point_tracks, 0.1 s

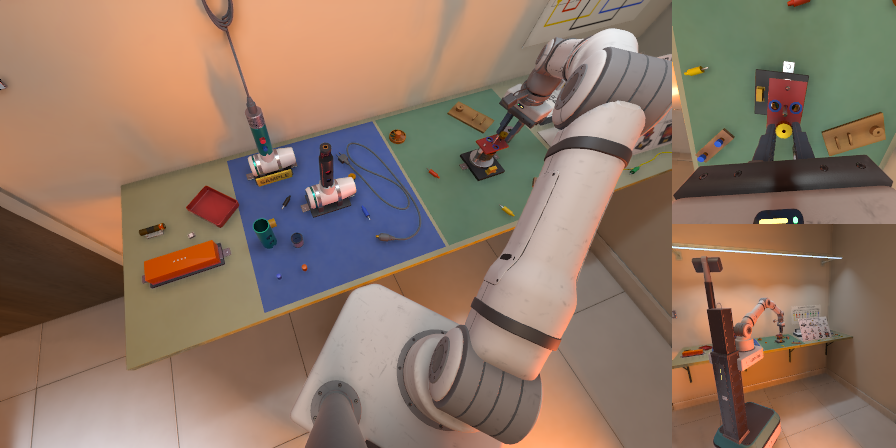R 496 -266 832, 0 45 89, -53 -76 39, 23. Base. Head 28 63. Camera 739, 0 -45 -89
0: (529.4, 97.2, 0.725)
1: (510.1, 136.7, 0.824)
2: (499.0, 127.4, 0.841)
base: (0.000, 0.000, 0.000)
head: (0.484, 1.099)

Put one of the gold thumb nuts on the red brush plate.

0: (528.6, 98.3, 0.729)
1: (506.5, 135.0, 0.832)
2: (501.4, 130.6, 0.839)
